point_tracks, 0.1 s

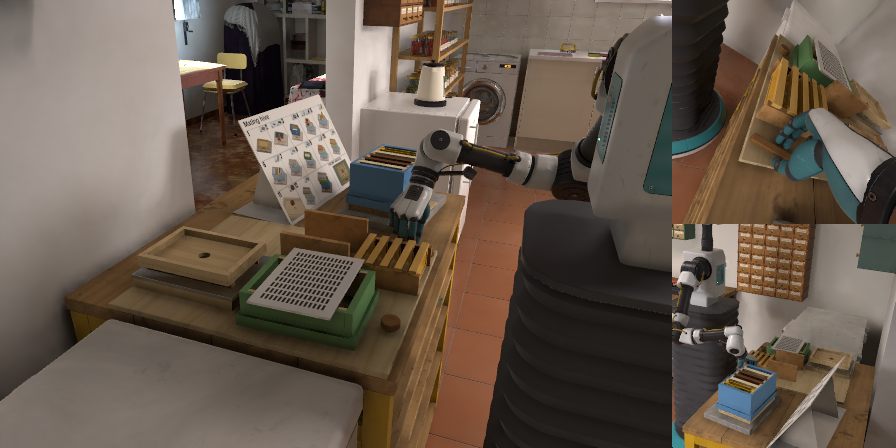R 180 47 1199, -1 91 42, -56 34 -76, 20, tips 15 29 125, 24 64 126, 6 64 125, -10 40 66, -22 39 60. Base. Camera 572, 1 -91 -42
0: (415.8, 195.5, 1.149)
1: (415.4, 239.8, 1.215)
2: (407.8, 246.2, 1.184)
3: (0.015, 0.029, 0.125)
4: (0.024, 0.064, 0.126)
5: (0.006, 0.064, 0.125)
6: (-0.010, 0.040, 0.066)
7: (-0.022, 0.039, 0.060)
base: (0.000, 0.000, 0.000)

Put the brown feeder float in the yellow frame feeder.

0: (415.7, 195.4, 1.148)
1: (415.3, 239.8, 1.213)
2: (407.9, 246.0, 1.184)
3: (0.015, 0.032, 0.125)
4: (0.024, 0.061, 0.126)
5: (0.006, 0.062, 0.126)
7: (-0.021, 0.039, 0.060)
